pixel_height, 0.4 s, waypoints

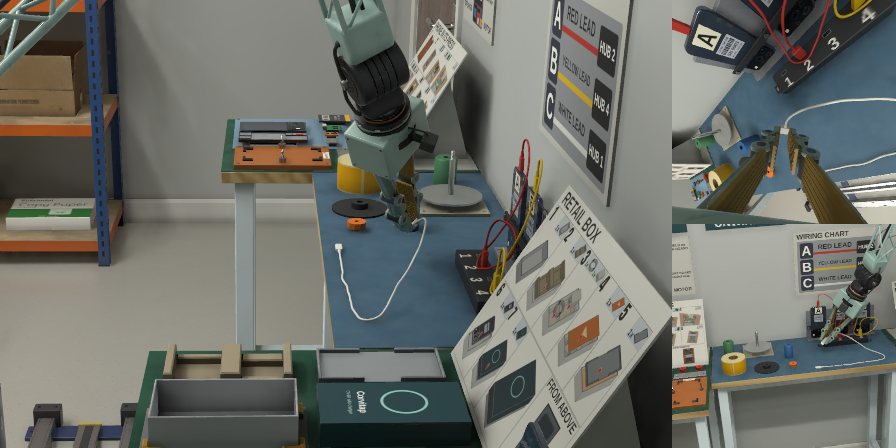R 137 647 1803, 21 85 48, -54 51 -66, 16. Camera 738, 1 35 94, 100 -2 0

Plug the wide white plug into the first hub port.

R429215095466475469485
